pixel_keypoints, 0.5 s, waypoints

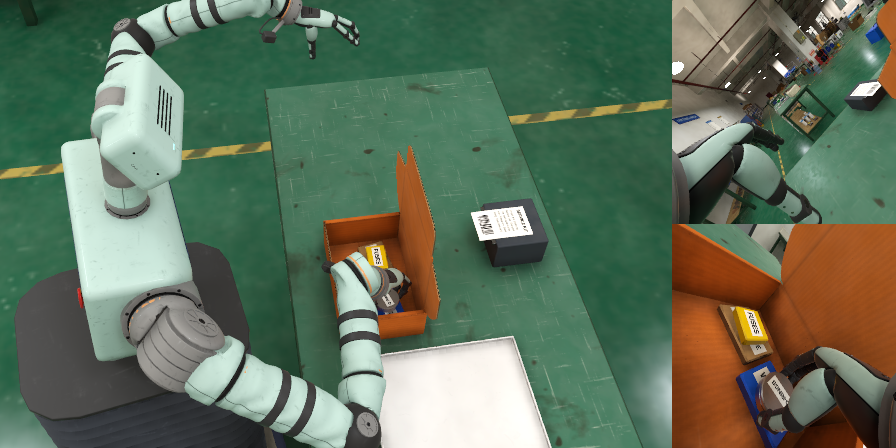R 103 150 1550, 1 62 78, 78 -49 38, 44, tips 14 9 105, 17 66 105, 3 66 105. L -4 -376 1638, 35 57 74, -94 26 24, 81, tips 13 10 103, 18 -89 104, 3 -89 105. Base. Camera 2140, 0 -62 -78

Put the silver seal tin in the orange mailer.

R553557500536622499563595500t499497500i500503500m500504500 L481207508491282503527262495t500490501i500510502m500509501 B500500500
